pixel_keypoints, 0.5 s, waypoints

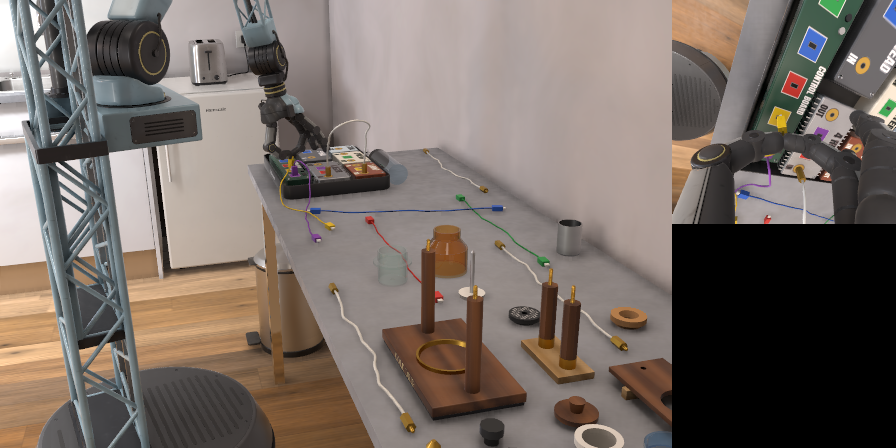R -123 -190 2073, 22 91 36, 80 -38 46, 0, tips 0 -11 158, 30 94 176, 0 7 161, -30 95 176. Base. Camera 599, -3 -94 -33

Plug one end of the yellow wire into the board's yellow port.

R450339493452401501458398501t500507496i500500500m500487492r500501500 B500500500
